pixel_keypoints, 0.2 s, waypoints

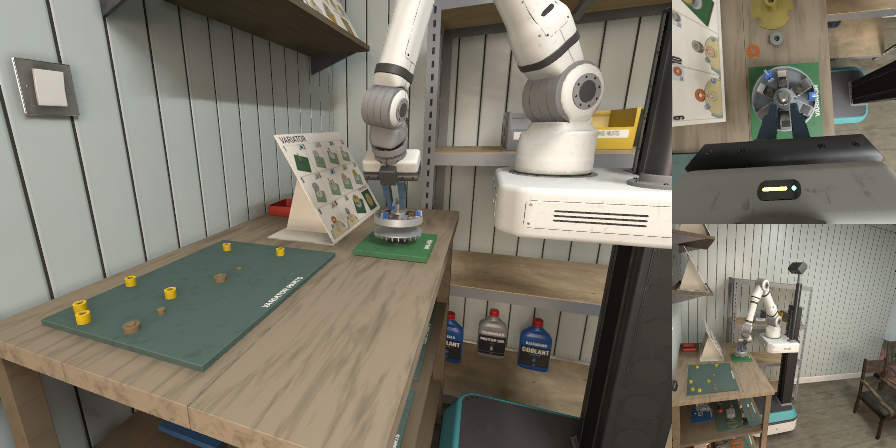R 134 -53 793, 20 71 68, 93 7 -36, 17. Base. Camera 1117, -2 -97 -26

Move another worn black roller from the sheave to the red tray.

R553405504
